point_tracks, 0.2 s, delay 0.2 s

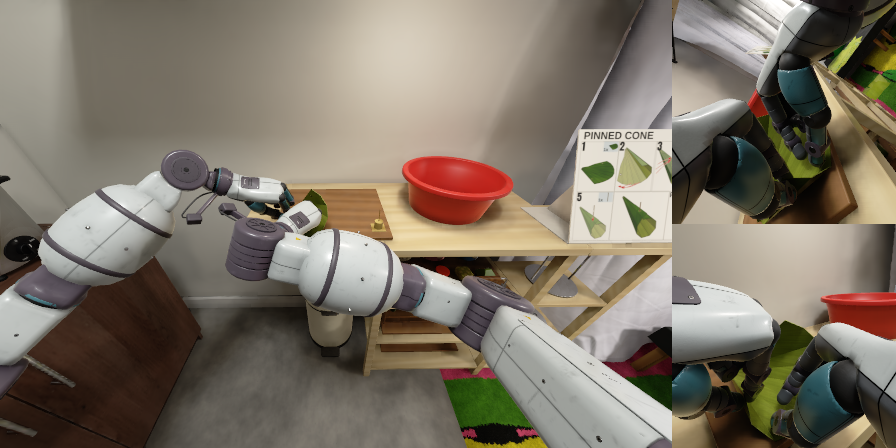R -103 8 620, -20 24 95, 75 -58 30, 0, tips 22 44 153, 24 74 155, 8 55 93. L -144 -26 633, 27 44 86, -95 28 16, 0, tips 22 -48 153, 25 -66 155, 9 -55 83. Base. Head 0 36. Camera 404, 0 -81 -58
0: (299.7, 214.1, 0.505)
1: (294.8, 228.1, 0.617)
2: (300.6, 223.8, 0.623)
3: (0.022, 0.044, 0.153)
4: (0.024, 0.074, 0.155)
5: (0.008, 0.055, 0.093)
10: (260.4, 189.7, 0.531)
11: (280.9, 214.7, 0.635)
12: (287.3, 212.7, 0.632)
13: (0.022, -0.048, 0.153)
14: (0.025, -0.066, 0.155)
15: (0.009, -0.055, 0.083)
base: (0.000, 0.000, 0.000)
head: (0.000, 0.620)

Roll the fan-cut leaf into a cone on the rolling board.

0: (299.9, 214.3, 0.506)
1: (294.7, 228.5, 0.617)
2: (301.0, 223.9, 0.624)
3: (0.021, 0.042, 0.153)
5: (0.009, 0.055, 0.093)
10: (257.5, 193.1, 0.532)
11: (279.1, 216.3, 0.638)
12: (285.5, 214.5, 0.634)
13: (0.023, -0.053, 0.152)
14: (0.025, -0.062, 0.154)
15: (0.009, -0.054, 0.083)
